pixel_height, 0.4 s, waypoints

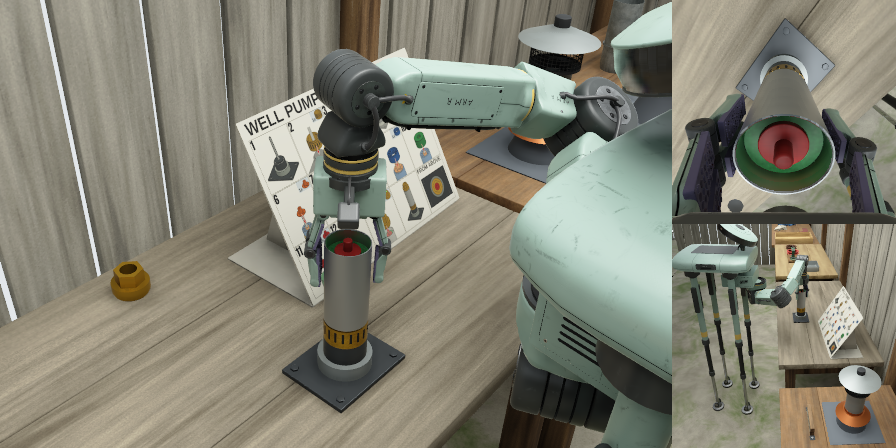R 24 567 746, 0 100 0, 100 0 -4, 66. Base. Camera 740, 1 56 83, 100 -2 0

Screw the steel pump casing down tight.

R347267173500411500483 B500500500
